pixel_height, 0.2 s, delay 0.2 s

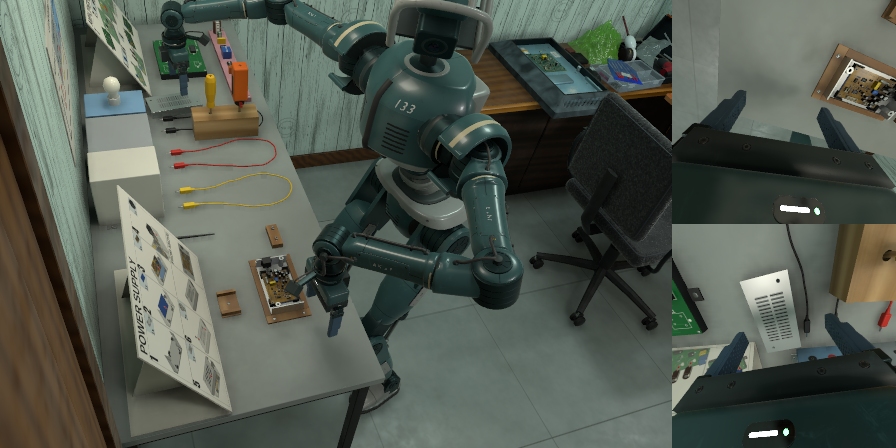R -353 1023 1573, 1 100 0, 45 0 -89, 107. L 94 1025 763, 1 100 -1, -42 1 91, 100. Base. Camera 1129, 9 70 70, 99 -12 0

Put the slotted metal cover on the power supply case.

R181084077500501500503 L321310104500500500500 B500500500
